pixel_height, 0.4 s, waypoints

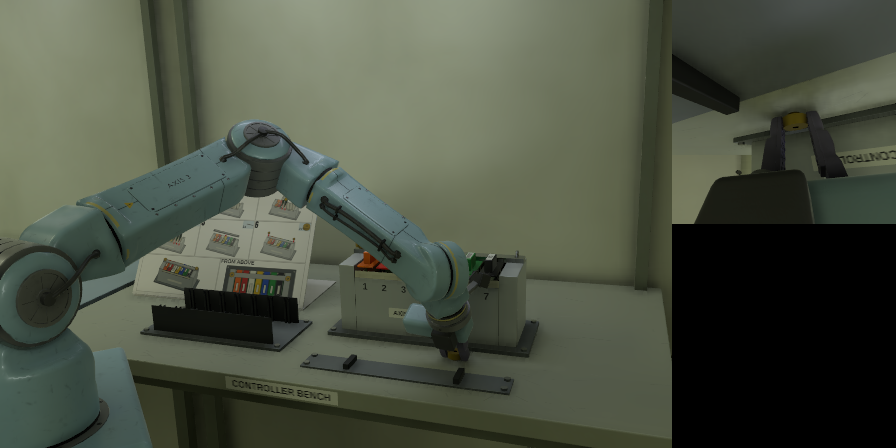R 183 467 1043, 27 87 42, -85 0 53, 23. Camera 482, -1 23 97, 100 5 0

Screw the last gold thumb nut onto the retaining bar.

R463264163500500500477
